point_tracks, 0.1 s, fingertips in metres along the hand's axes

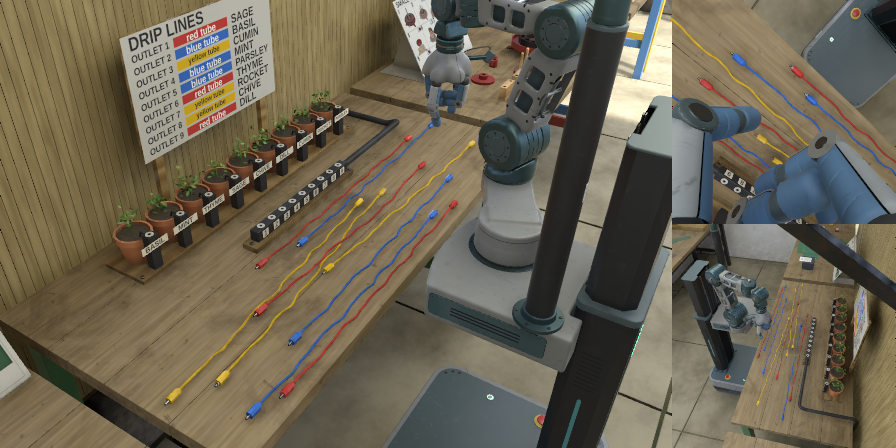R 254 -260 1506, 2 80 60, -60 49 -63, 50, tips 0 -41 158, -18 0 124, 0 28 161, 22 0 95. Base. Camera 916, -1 -82 -58
0: (446.6, 64.8, 1.434)
1: (449.4, 107.3, 1.528)
2: (434.9, 118.6, 1.484)
3 thumb: (0.000, -0.041, 0.158)
4 index: (-0.018, 0.000, 0.124)
5 middle: (0.000, 0.028, 0.161)
6 ring: (0.022, 0.000, 0.095)
base: (0.000, 0.000, 0.000)

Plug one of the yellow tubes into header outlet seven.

0: (427.2, 72.0, 1.459)
1: (433.4, 111.5, 1.554)
2: (417.9, 121.8, 1.526)
4 index: (-0.024, 0.000, 0.114)
5 middle: (0.000, 0.015, 0.156)
6 ring: (0.024, 0.000, 0.098)
